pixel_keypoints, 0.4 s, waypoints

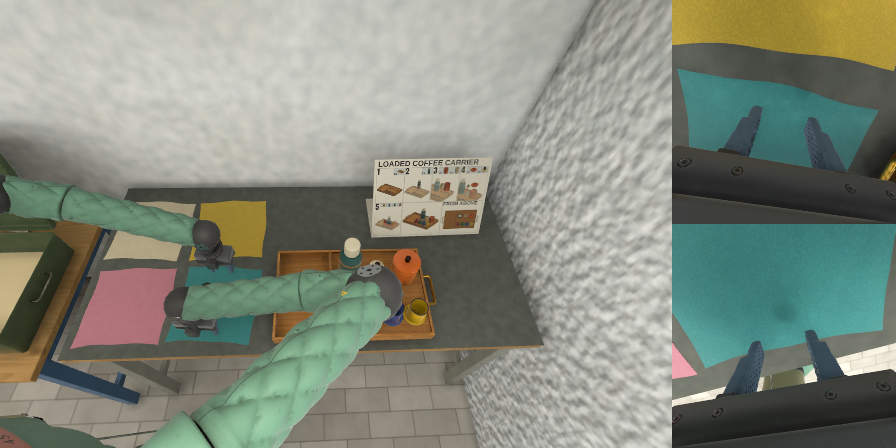R -397 324 1029, -3 57 82, 100 6 0, 49. L -387 152 1149, -3 58 82, 100 5 -1, 51. Base. Camera 1902, 3 -58 -82

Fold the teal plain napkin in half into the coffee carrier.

R361641524362659522383661522 L379545522399572521378570521 B500500500
